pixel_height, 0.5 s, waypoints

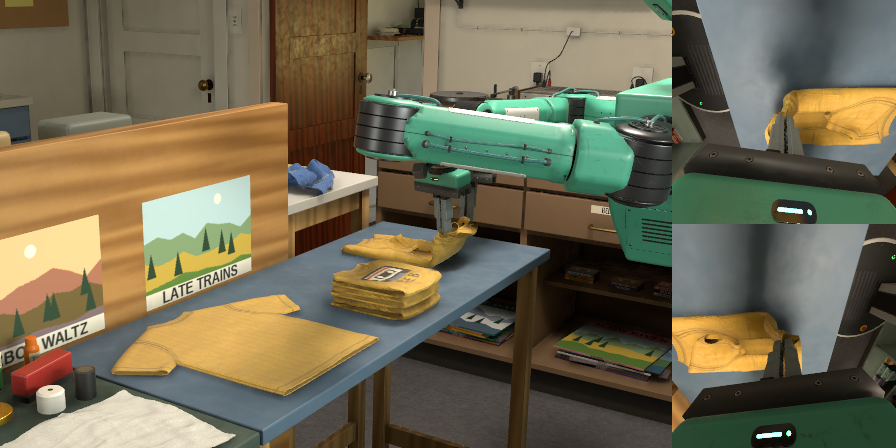R 286 482 1932, -2 99 -12, 92 -2 -39, 4. L 227 483 1842, 8 99 8, -72 1 70, 2. Base. Camera 579, 0 25 97, 100 -1 0

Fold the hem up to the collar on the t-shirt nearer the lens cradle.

R441198124497506498502 L418207124499494496498 B500500500
